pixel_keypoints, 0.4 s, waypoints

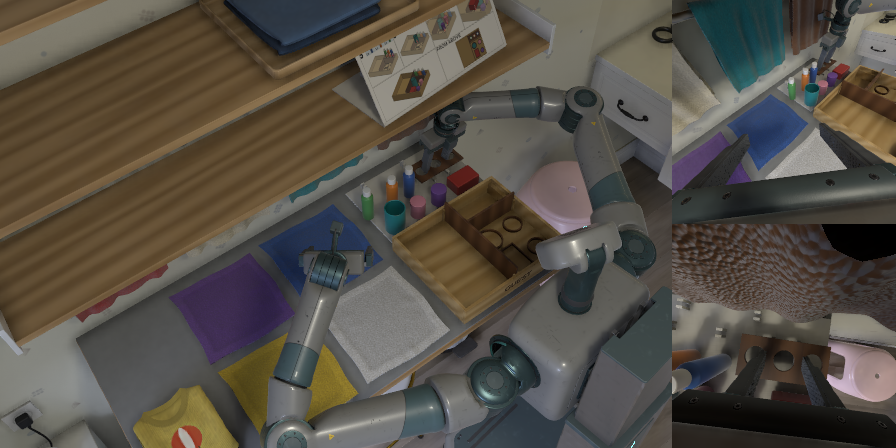R 293 -181 2106, -4 49 87, 82 -49 30, 62. L 10 66 1697, 10 -13 99, 99 -1 -10, 128. Base. Camera 1588, -8 -62 -78

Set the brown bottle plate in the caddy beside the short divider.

R611365478594411480613394479 L498553500
